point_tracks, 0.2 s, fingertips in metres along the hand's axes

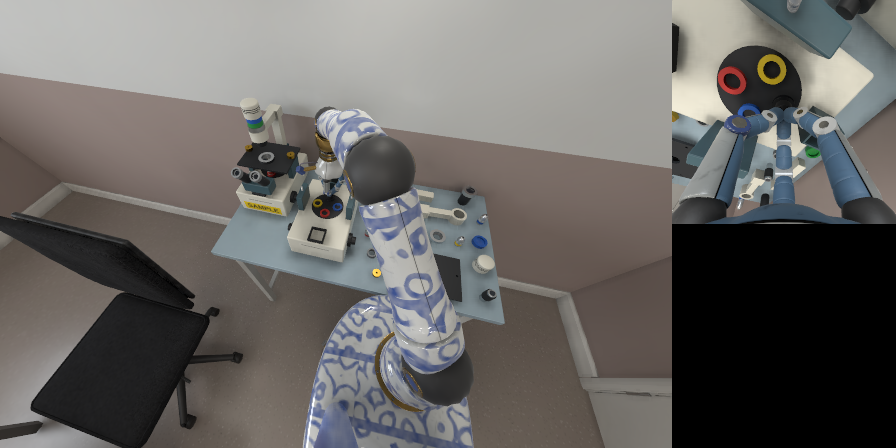R -20 -115 775, -1 56 83, 24 -80 55, 1, tips 0 -9 147, 6 4 148, -8 4 147. Base. Camera 715, 0 -56 -83
0: (328.6, 162.5, 0.676)
1: (328.3, 192.0, 0.769)
2: (329.9, 187.7, 0.781)
3 thumb: (0.000, -0.009, 0.147)
4 index: (0.006, 0.004, 0.148)
5 middle: (-0.008, 0.004, 0.147)
base: (0.000, 0.000, 0.000)

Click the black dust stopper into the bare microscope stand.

0: (328.6, 162.6, 0.676)
1: (328.3, 191.9, 0.770)
2: (329.8, 187.7, 0.780)
3 thumb: (0.000, -0.005, 0.147)
4 index: (0.002, 0.001, 0.145)
5 middle: (-0.003, 0.001, 0.146)
